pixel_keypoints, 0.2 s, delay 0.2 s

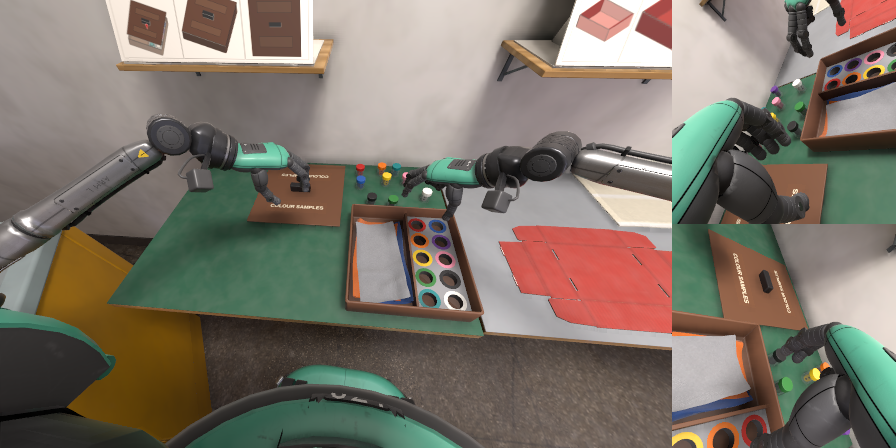R 205 -48 507, -3 51 86, -74 -59 33, 87, tips 15 -4 124, 23 98 125, 6 99 125, -10 40 66, -21 39 60. L -99 -68 481, 23 53 82, -87 48 -7, 50, tips 15 -14 124, 21 -79 126, 4 -79 125, -13 -79 122, -28 -82 109. Base. Head 8 46. Camera 560, -1 -62 -78

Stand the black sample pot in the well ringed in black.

R578398636583467613551436611t500507501i500496500m501495500r500500500l500500500 L426385499438464499469439499t500500500i500500500m500500500r500500500l500500500 B500500500 E500500
